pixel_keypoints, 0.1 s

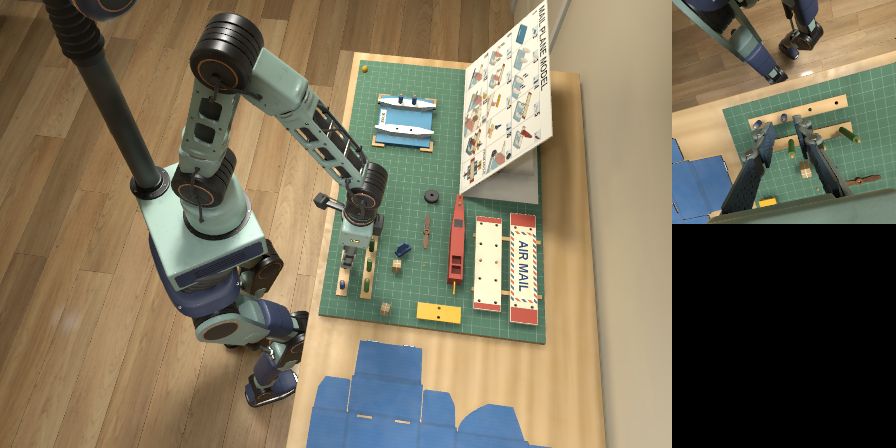R 28 65 1378, -11 48 87, 14 -86 49, 32. Base. Camera 2176, -1 -50 -87

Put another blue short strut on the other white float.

R518507508 B500500500
